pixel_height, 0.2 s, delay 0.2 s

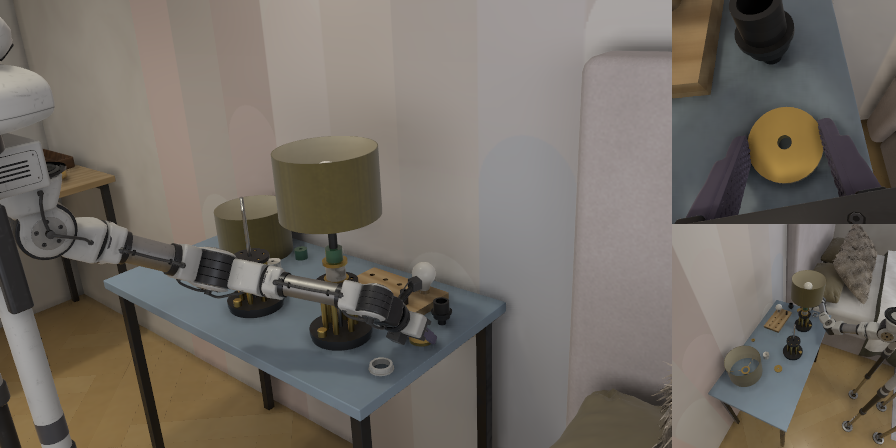R 126 786 1327, 45 70 55, 78 -1 -62, 53. Base. Camera 802, -3 35 94, 100 8 0

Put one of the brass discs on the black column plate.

R400325060492497506490
